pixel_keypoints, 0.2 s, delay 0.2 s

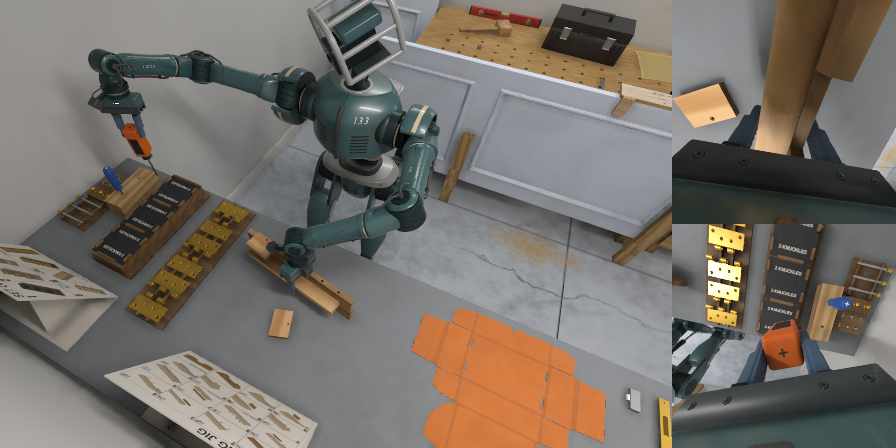R -625 -281 1109, -3 72 69, -100 -3 -2, 42. L -115 176 1126, -4 62 78, 60 -61 51, 58. Base. Camera 1067, 2 -60 -80

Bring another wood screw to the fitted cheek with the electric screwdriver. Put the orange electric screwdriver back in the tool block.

R262296535284354528269350534 L461551504467577494459589512
